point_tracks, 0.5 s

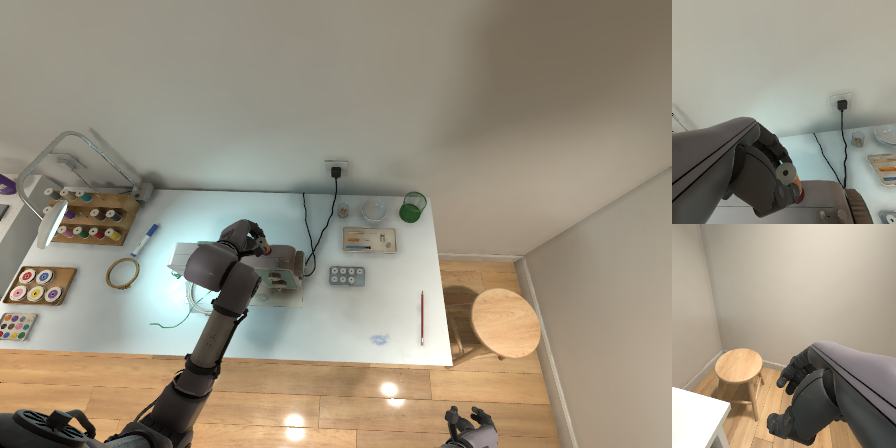R 324 471 712, 5 4 100, 99 14 -6, 33, tips 15 22 124, 23 71 126, 5 70 125, -11 40 66, -27 38 59. L -198 50 752, 31 33 89, 34 84 -42, 21, tips 16 -29 124, 22 -64 125, 5 -64 125, -12 -43 56, -28 -40 51. Base. Head 22 63. Camera 1737, 0 -45 -89
0: (487.6, 447.2, 0.592)
1: (453.7, 409.6, 0.714)
2: (475.4, 413.5, 0.710)
3: (0.015, 0.022, 0.124)
4: (0.023, 0.071, 0.126)
5: (0.005, 0.070, 0.125)
6: (-0.011, 0.040, 0.066)
7: (-0.027, 0.038, 0.059)
10: (231.0, 227.9, 0.645)
11: (261.8, 248.8, 0.743)
12: (258.3, 235.4, 0.761)
13: (0.016, -0.029, 0.124)
14: (0.022, -0.064, 0.125)
15: (0.005, -0.064, 0.125)
16: (-0.012, -0.043, 0.056)
17: (-0.028, -0.040, 0.051)
base: (0.000, 0.000, 0.000)
head: (0.385, 1.100)

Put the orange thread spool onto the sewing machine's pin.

0: (487.7, 447.2, 0.592)
1: (453.8, 409.6, 0.713)
2: (475.5, 413.5, 0.710)
10: (232.9, 230.4, 0.656)
11: (262.3, 248.2, 0.758)
12: (260.1, 239.6, 0.769)
13: (0.017, -0.042, 0.121)
14: (0.021, -0.058, 0.124)
15: (0.005, -0.058, 0.123)
17: (-0.027, -0.039, 0.051)
